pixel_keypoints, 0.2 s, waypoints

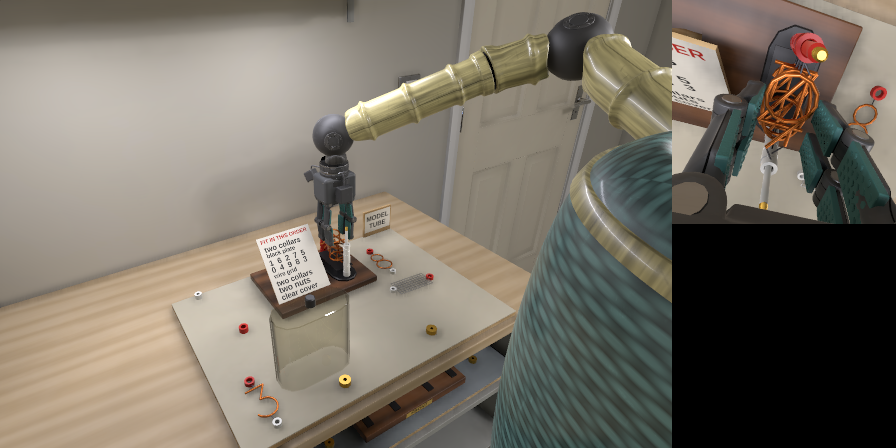R 0 18 1034, 2 88 48, 85 -27 46, 42. Base. Camera 648, -2 -87 -49

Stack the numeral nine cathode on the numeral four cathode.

R498440499485518496513504503 B500500500
